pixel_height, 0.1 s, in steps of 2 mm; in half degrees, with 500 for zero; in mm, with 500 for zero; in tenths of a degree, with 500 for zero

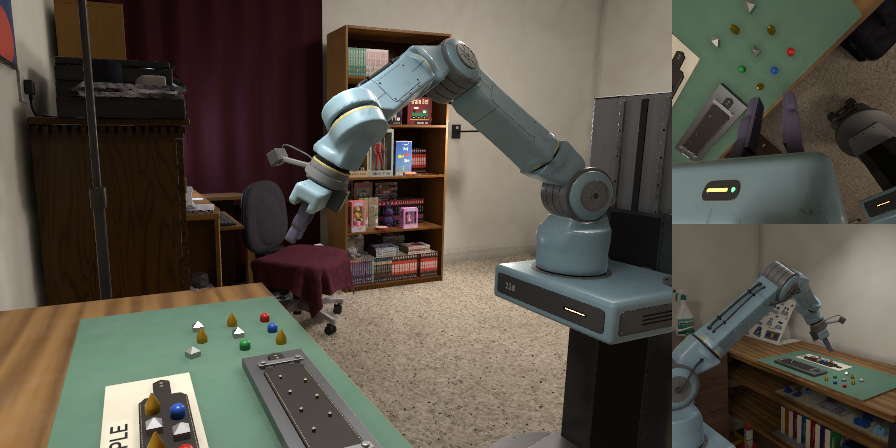R -60 146 786, -46 88 9, 21 0 98, 24. Base. Camera 1095, 0 17 99, 100 0 0

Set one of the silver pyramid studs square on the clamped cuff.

R280245467499468506500
